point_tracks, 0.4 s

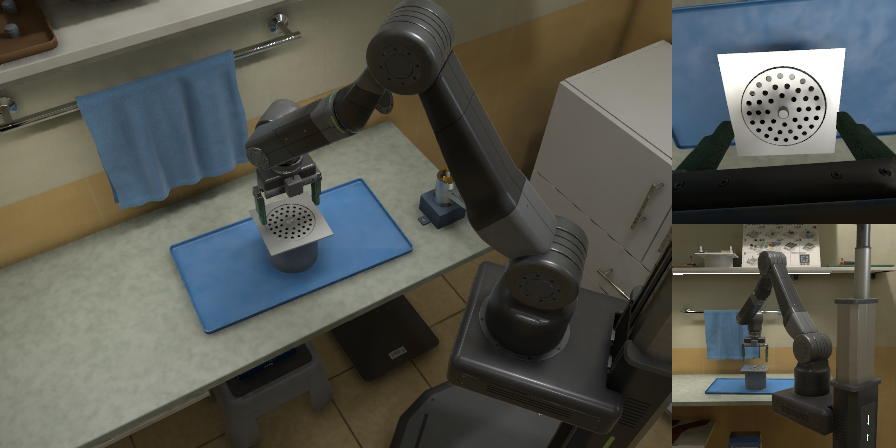R -97 -33 1359, 1 67 75, 89 -34 30, 110. Camera 1928, -1 -67 -75
0: (285.0, 165.1, 1.270)
1: (259.9, 217.6, 1.340)
2: (316.5, 196.9, 1.379)

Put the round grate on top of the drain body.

0: (289.5, 157.8, 1.221)
1: (263.3, 212.7, 1.291)
2: (321.9, 191.3, 1.330)
